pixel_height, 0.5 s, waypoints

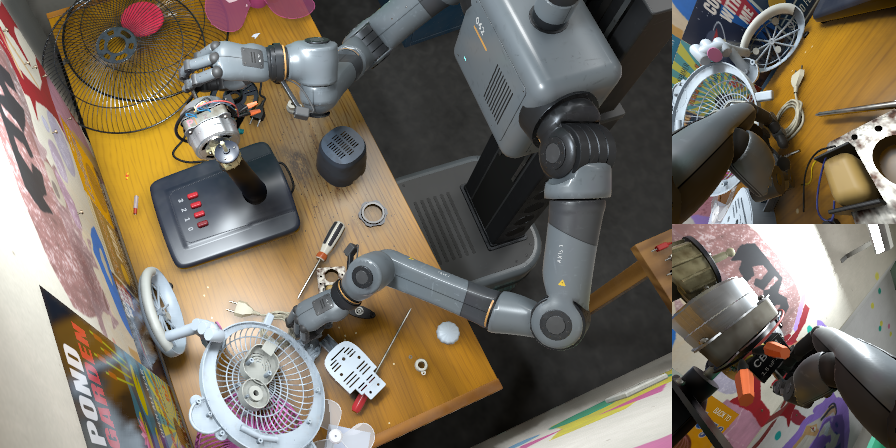R -212 981 656, -86 51 -4, -49 -84 -21, 1, tips 17 38 123, 24 55 124, 6 56 124, -14 43 56. L -1 1374 321, -3 96 -27, 95 12 29, 3, tips 17 -33 107, 25 -60 109, 6 -44 75, -13 -40 66. Base. Camera 1384, 3 93 38, 100 -4 0

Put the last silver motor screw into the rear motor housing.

R192084404500500500499t505529486i499486494m500487493r500500500 L311330002500500507499t500500501i499500500m500500500r500500500 B500500500
